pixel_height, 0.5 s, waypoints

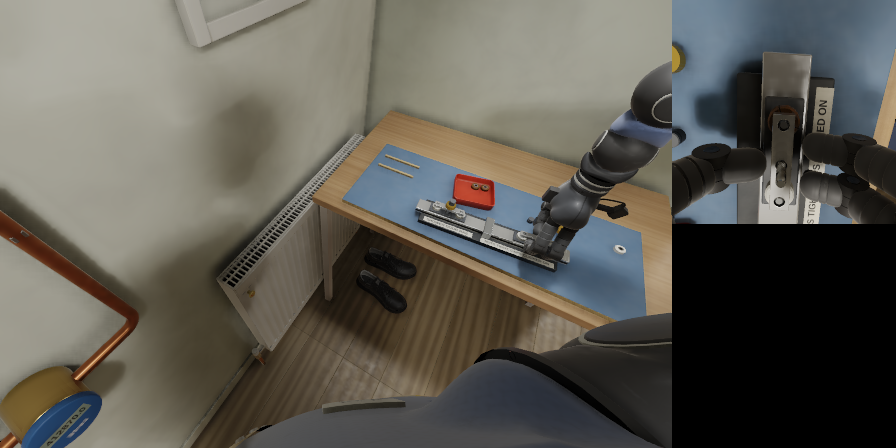R 469 553 390, 0 100 0, -46 0 -89, 24, tips 0 -24 158, 15 22 160, -15 23 160. Base. Camera 606, 0 78 62, 100 -1 0

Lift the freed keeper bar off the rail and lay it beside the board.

R534241053500500500487t500507500i500492500m500492500 B500500500
